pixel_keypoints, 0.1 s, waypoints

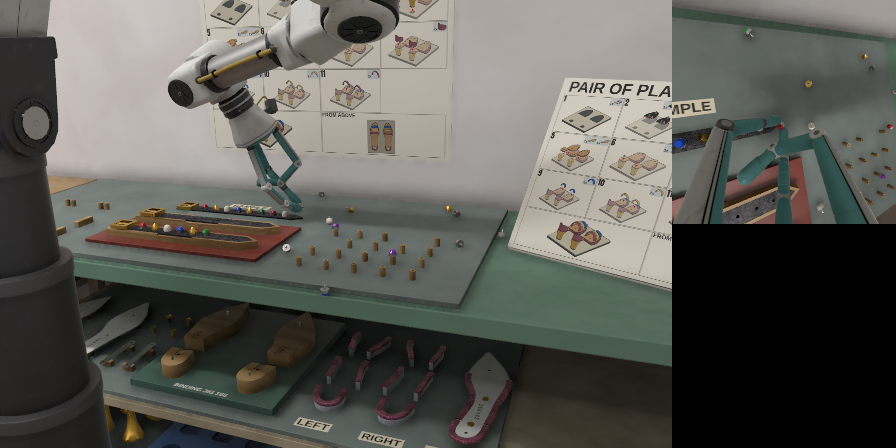R -68 -42 1200, 49 78 38, 49 11 -86, 33, tips 0 -12 199, -38 -22 123, -12 6 200. Base. Camera 361, -3 -95 -30

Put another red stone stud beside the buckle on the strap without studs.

R407370478410455484416466496t500503500i500500500m503496499 B500499500
